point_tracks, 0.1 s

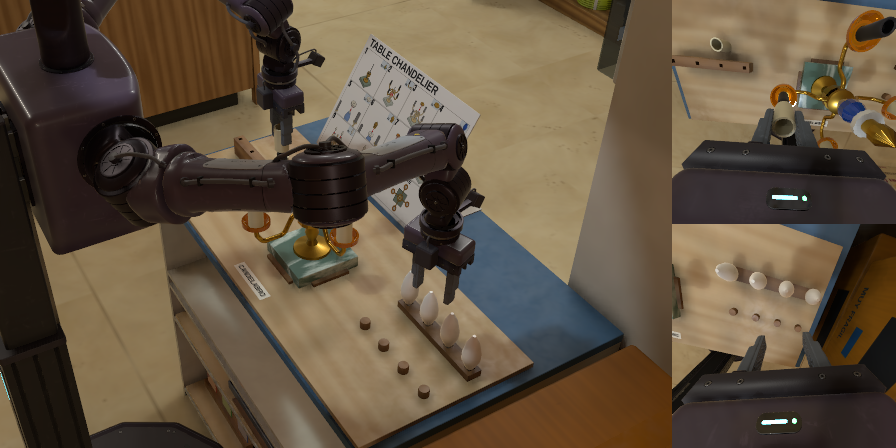R 165 108 1494, -2 78 63, 77 41 -49, 52. L -110 -180 1782, -1 78 62, 51 54 -67, 29. Base. Camera 2022, 1 -78 -62
0: (439.0, 232.2, 1.418)
1: (415.1, 277.5, 1.511)
2: (450.5, 296.5, 1.476)
10: (279.0, 81.2, 1.707)
11: (286.5, 139.4, 1.766)
12: (275.0, 127.9, 1.798)
base: (0.000, 0.000, 0.000)

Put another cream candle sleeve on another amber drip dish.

0: (439.0, 232.0, 1.419)
1: (415.2, 277.4, 1.512)
2: (450.6, 296.3, 1.477)
10: (279.0, 83.3, 1.711)
11: (283.0, 137.9, 1.779)
12: (278.3, 133.2, 1.792)
